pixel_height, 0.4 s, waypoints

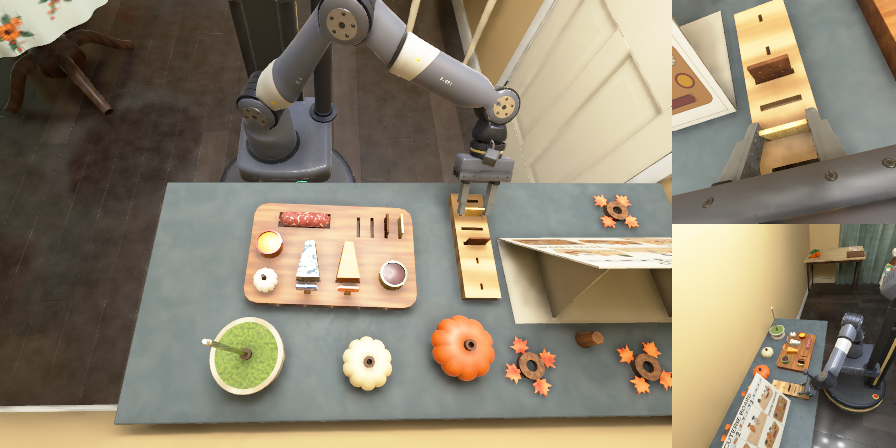R 328 684 351, -1 75 -66, -100 0 2, 46. Base. Camera 734, 2 91 41, 100 -2 0

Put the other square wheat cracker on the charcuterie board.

R478202080500499499498 B500500500
